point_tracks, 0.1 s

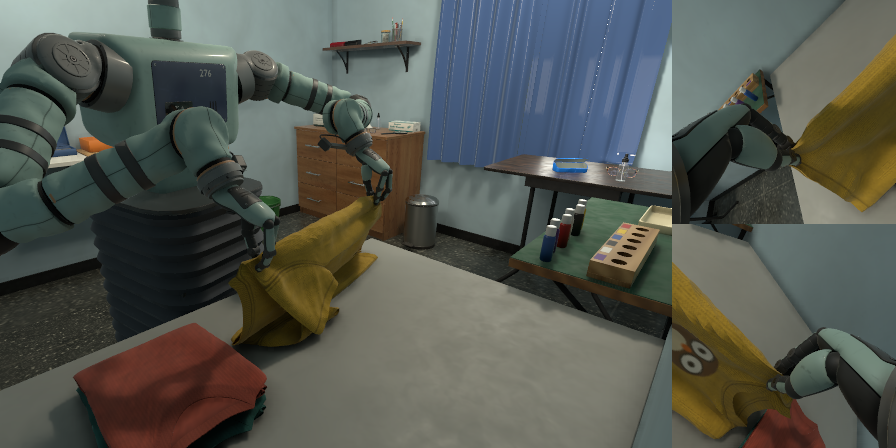R -110 54 565, 1 94 34, 84 18 -51, 0, tips 13 30 105, 18 42 106, 3 42 106. L 90 -56 872, 0 94 34, -85 -18 50, 0, tips 13 -31 106, 18 -43 106, 3 -40 105. Base. Camera 398, 0 -94 -34
0: (254.0, 180.2, 0.524)
1: (255.4, 258.4, 0.570)
2: (265.6, 261.5, 0.560)
3: (0.013, 0.030, 0.105)
4: (0.018, 0.042, 0.106)
5: (0.003, 0.042, 0.106)
10: (376.5, 144.9, 0.831)
11: (370.7, 197.6, 0.877)
12: (378.6, 198.9, 0.867)
13: (0.013, -0.031, 0.106)
14: (0.018, -0.043, 0.106)
15: (0.003, -0.040, 0.105)
base: (0.000, 0.000, 0.000)

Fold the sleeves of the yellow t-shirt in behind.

0: (246.4, 169.2, 0.527)
1: (248.2, 247.9, 0.573)
2: (258.2, 250.8, 0.563)
3: (0.019, 0.072, 0.079)
4: (0.014, 0.014, 0.089)
5: (0.005, 0.026, 0.096)
10: (371.4, 137.6, 0.834)
11: (365.6, 190.5, 0.880)
12: (373.4, 191.7, 0.870)
13: (0.019, -0.075, 0.078)
14: (0.014, -0.014, 0.089)
15: (0.005, -0.028, 0.097)
